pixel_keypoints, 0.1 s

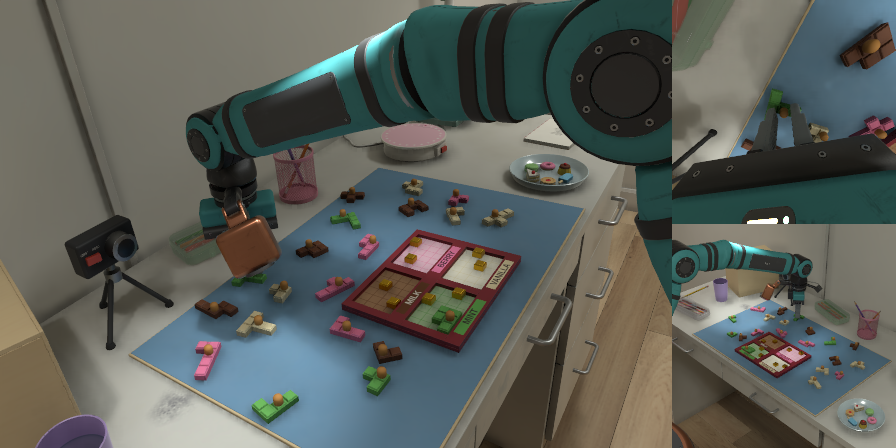R -139 68 897, 9 86 50, 98 -16 11, 20. Camera 527, -9 -86 -50

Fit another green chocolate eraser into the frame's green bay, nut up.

R400465501
